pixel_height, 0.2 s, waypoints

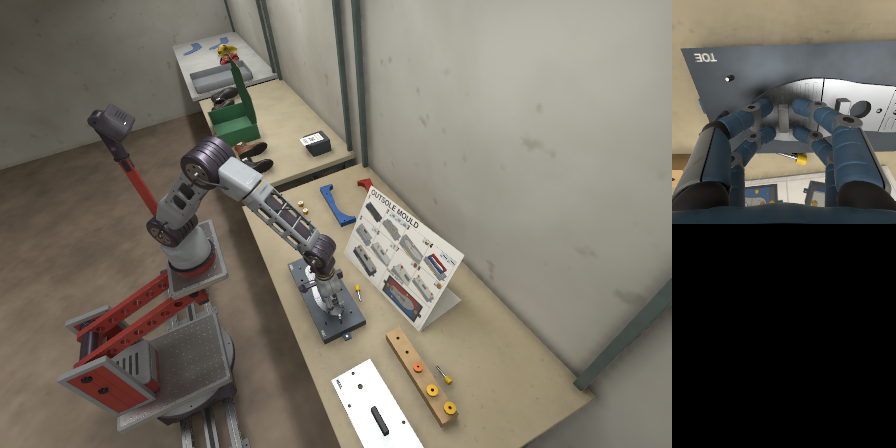R -124 983 646, 1 100 0, -42 1 91, 20, tips 19 -19 146, 18 17 145, -18 18 146, -18 -18 146. Base. Camera 1035, -8 69 72, 99 11 0

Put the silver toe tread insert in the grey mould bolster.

R331300051500500500489t500507498i500491497m500489497r500512496 B500500500
